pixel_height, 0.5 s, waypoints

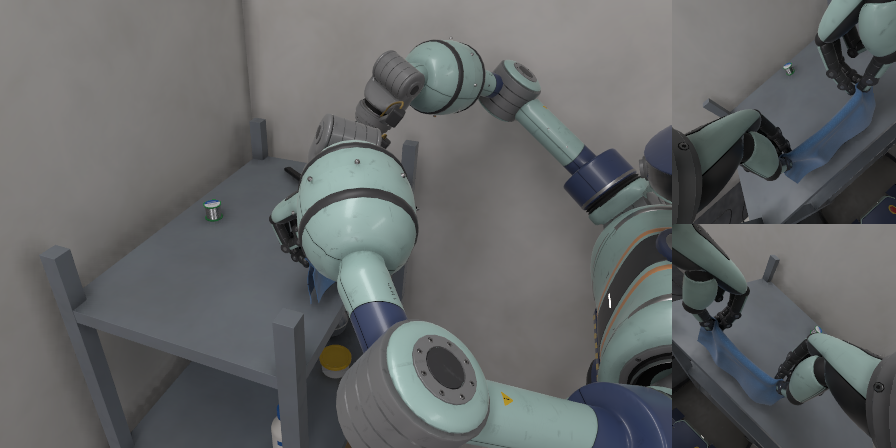R 23 415 761, 16 99 -5, -97 17 17, 0, tips 16 44 122, 23 56 125, 4 53 124, -10 43 56. L -34 437 620, 16 99 -6, 84 -17 -52, 0, tips 16 -44 122, 24 -56 125, 7 -54 124, -10 -43 56. Camera 911, 0 52 85, 100 0 0

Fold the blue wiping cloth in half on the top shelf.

R389226477499500496500t502519490i498487495m500490494r500500500 L358293454497500496500t502478489i498512496m499509495r500500500
